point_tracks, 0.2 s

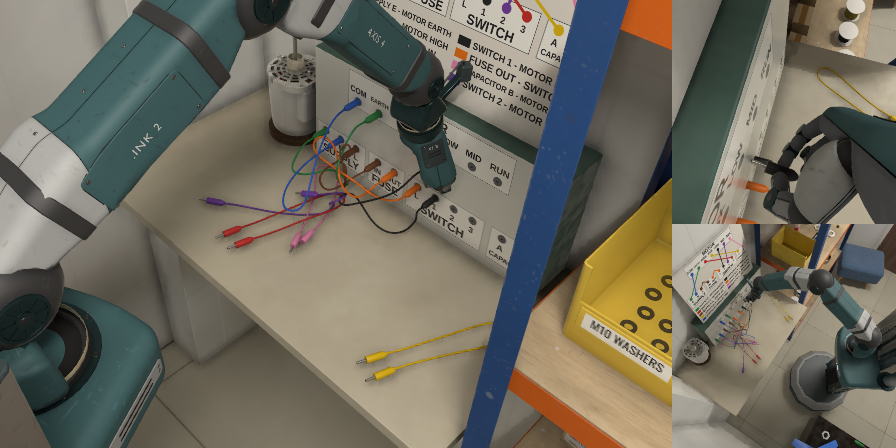R 147 -92 1165, -6 1 100, 36 93 1, 1, tips 18 35 107, 20 56 108, 7 46 62. Base. Camera 1717, 1 -72 -70
0: (441.9, 158.8, 1.045)
1: (424.2, 159.9, 1.165)
2: (428.9, 172.0, 1.165)
3: (0.018, 0.035, 0.107)
4: (0.020, 0.056, 0.108)
5: (0.007, 0.046, 0.062)
base: (0.000, 0.000, 0.000)

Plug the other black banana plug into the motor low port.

0: (443.0, 157.2, 1.047)
1: (423.9, 160.0, 1.167)
2: (428.5, 171.7, 1.167)
3: (0.019, 0.043, 0.102)
4: (0.021, 0.047, 0.104)
